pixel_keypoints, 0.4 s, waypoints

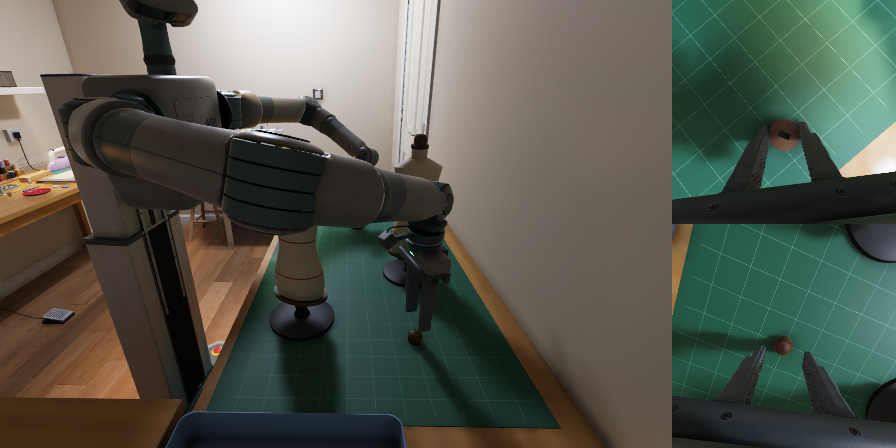R 174 194 702, 2 92 39, -21 -38 90, 54. L 79 -2 1289, -15 98 15, -83 -21 52, 42. Base. Camera 528, -2 -92 -40

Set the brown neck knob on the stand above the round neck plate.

R585561500 L524442484513485483524489487 B500500500
